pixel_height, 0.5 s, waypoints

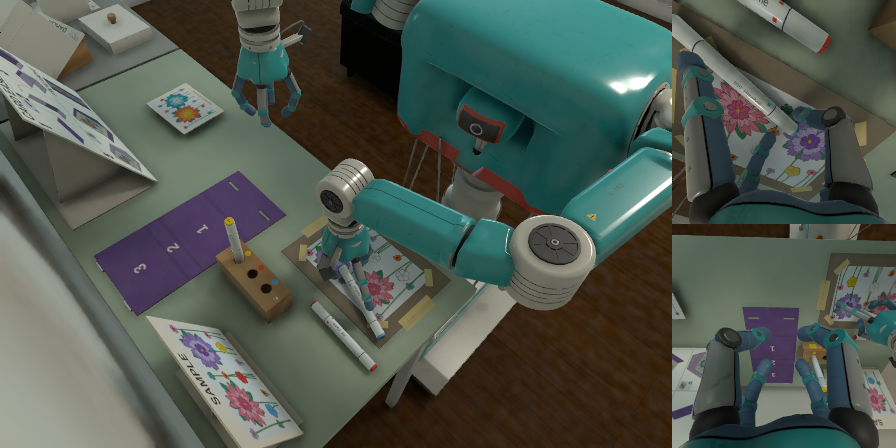R -104 500 617, 0 100 -1, -1 -1 -100, 43, tips 0 -28 123, 28 0 123, 0 28 123, -28 0 123. L 38 714 424, 5 100 -7, -90 1 -43, 32, tips 0 22 123, 93 0 111, 0 -23 123, -93 0 111. Base. Camera 740, 2 80 60, 100 -3 0

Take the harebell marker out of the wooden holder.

R267109240500500500499t500500500i500500500m500499500r501500500 L345270021500499500499t500500500i503500497m500500500r497500497
